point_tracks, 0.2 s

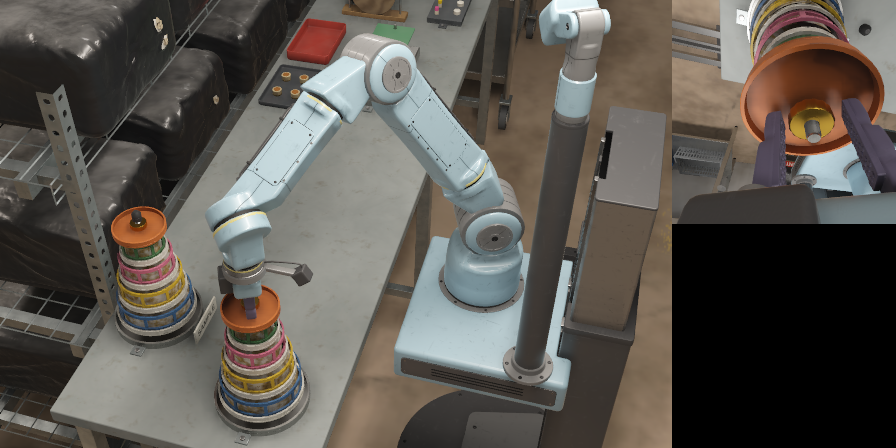R -140 140 1519, 4 74 67, -14 -66 74, 41. Base. Camera 1382, -3 -74 -68
0: (242.1, 256.1, 1.439)
1: (251.1, 322.5, 1.497)
2: (248.3, 295.2, 1.542)
base: (0.000, 0.000, 0.000)

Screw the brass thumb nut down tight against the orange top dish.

0: (247.4, 254.5, 1.441)
1: (264.8, 318.0, 1.503)
2: (244.9, 296.0, 1.541)
